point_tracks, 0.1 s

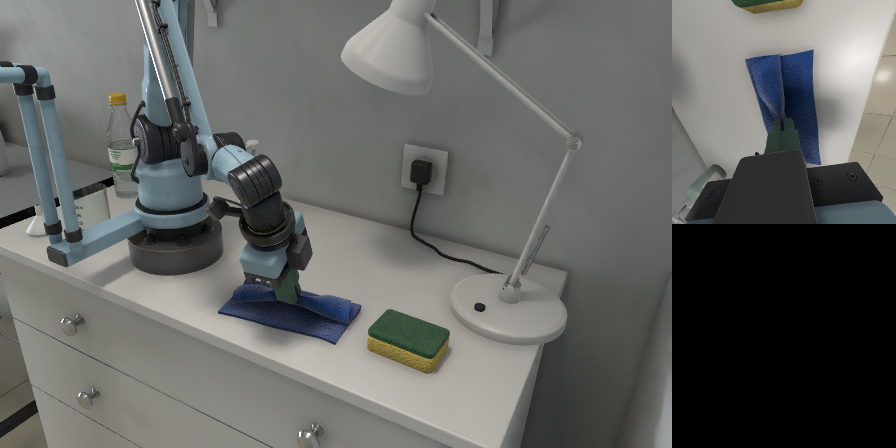R -68 96 799, 12 69 72, -35 71 -62, 4. Camera 1279, 3 -90 -43
0: (270.4, 233.9, 0.713)
1: (290.5, 283.8, 0.807)
2: (284.0, 296.6, 0.792)

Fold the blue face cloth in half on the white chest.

0: (269.4, 239.9, 0.715)
1: (288.9, 290.1, 0.807)
2: (283.3, 301.1, 0.794)
